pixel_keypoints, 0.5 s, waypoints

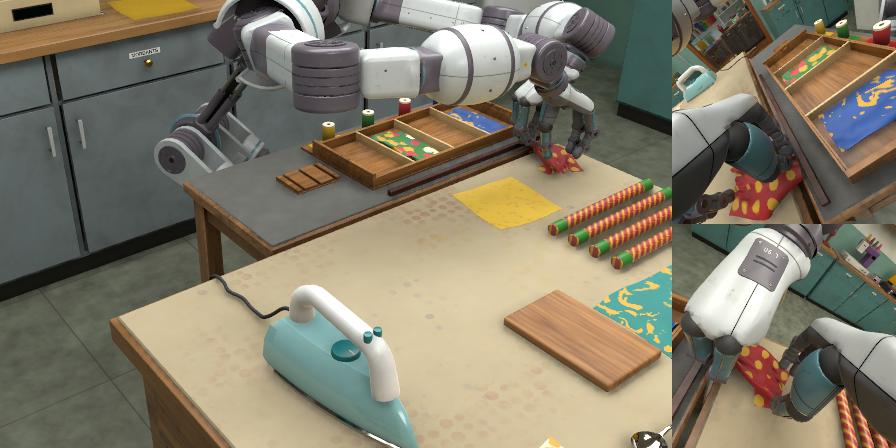R 474 -158 1752, -3 86 51, 91 -19 37, 44, tips 21 25 153, 30 90 155, 5 89 155. L 428 -195 1847, -1 86 51, 84 -27 47, 0, tips 22 -51 152, 30 -68 154, 6 -63 152. Base. Camera 808, 0 -86 -51

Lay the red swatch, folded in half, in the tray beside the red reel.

R729309497708392498730386496t500501501i500500500m500501500 L697292500t502482493i499514494m500503499 B500500500
